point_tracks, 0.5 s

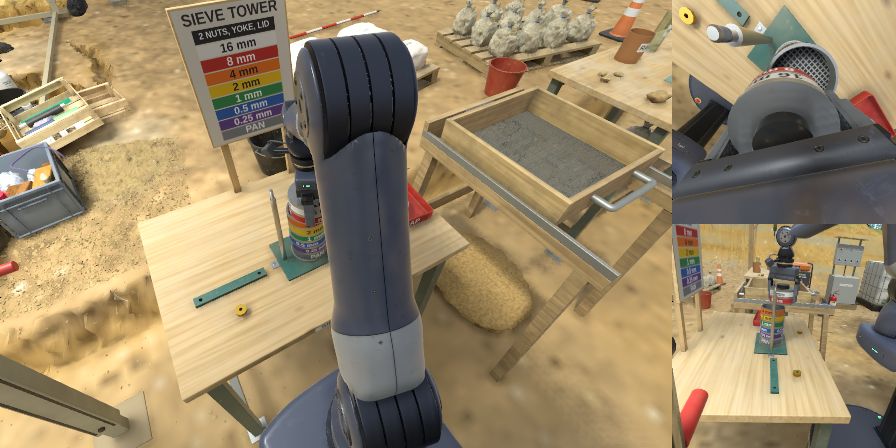R -58 -48 783, 1 66 75, -1 -75 66, 102. Base. Camera 779, 0 -65 -76
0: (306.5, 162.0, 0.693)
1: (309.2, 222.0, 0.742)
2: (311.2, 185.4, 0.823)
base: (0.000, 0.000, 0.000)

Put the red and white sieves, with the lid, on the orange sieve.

0: (300.1, 156.5, 0.718)
1: (303.1, 213.2, 0.771)
2: (305.5, 180.9, 0.845)
